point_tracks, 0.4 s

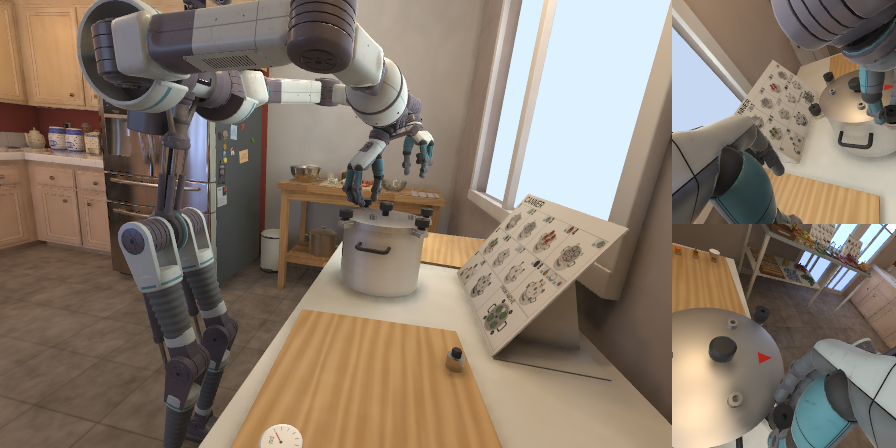R 90 -78 954, 6 94 32, -83 23 -52, 35, tips 21 30 153, 34 86 155, 9 85 155. L 270 -181 1104, -9 97 23, -45 -25 86, 37, tips 21 -19 154, 21 -97 155, 9 -55 93. Base. Camera 1213, 8 -97 -24
0: (364.3, 155.7, 0.915)
1: (372.5, 195.1, 0.968)
2: (358.1, 198.5, 0.940)
3: (0.021, 0.030, 0.153)
4: (0.034, 0.086, 0.155)
5: (0.009, 0.085, 0.155)
10: (419.0, 133.9, 1.076)
11: (408.5, 169.2, 1.128)
12: (419.4, 171.0, 1.079)
13: (0.021, -0.019, 0.154)
14: (0.021, -0.097, 0.155)
15: (0.009, -0.055, 0.093)
base: (0.000, 0.000, 0.000)

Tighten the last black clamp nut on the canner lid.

0: (363.7, 155.4, 0.917)
1: (371.4, 195.3, 0.964)
2: (359.0, 197.8, 0.944)
3: (0.021, 0.032, 0.152)
4: (0.034, 0.077, 0.155)
5: (0.009, 0.077, 0.155)
10: (418.9, 133.8, 1.076)
11: (408.4, 169.1, 1.128)
12: (419.3, 170.9, 1.079)
14: (0.021, -0.096, 0.155)
15: (0.009, -0.054, 0.093)
